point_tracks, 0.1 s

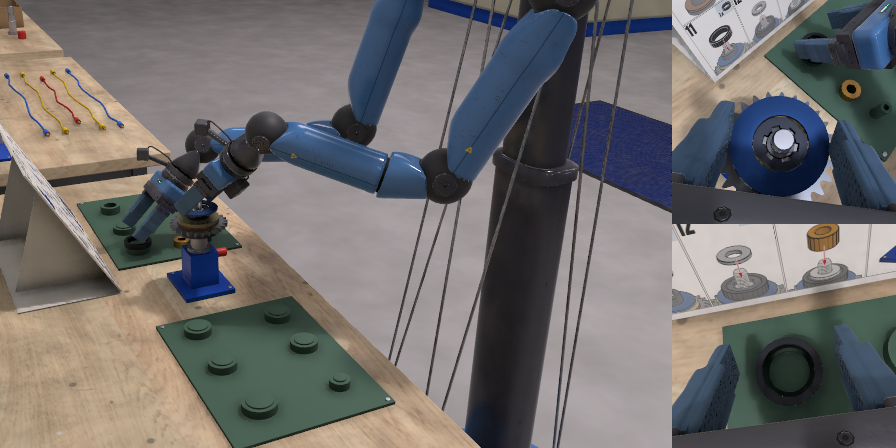R -421 7 1759, -63 77 -1, -47 -37 80, 74. L -265 -45 1591, -64 51 57, 46 -34 82, 74. Base. Camera 782, 3 -92 -40
0: (171.0, 182.3, 1.760)
1: (140.9, 235.0, 1.721)
2: (128.6, 218.2, 1.797)
10: (231.7, 164.4, 1.523)
11: (209.7, 191.4, 1.630)
12: (180.5, 207.2, 1.553)
base: (0.000, 0.000, 0.000)

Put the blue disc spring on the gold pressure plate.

0: (171.6, 188.3, 1.765)
1: (141.5, 241.0, 1.726)
2: (129.3, 224.0, 1.802)
10: (232.2, 168.9, 1.526)
11: (208.7, 196.3, 1.629)
12: (182.6, 210.6, 1.560)
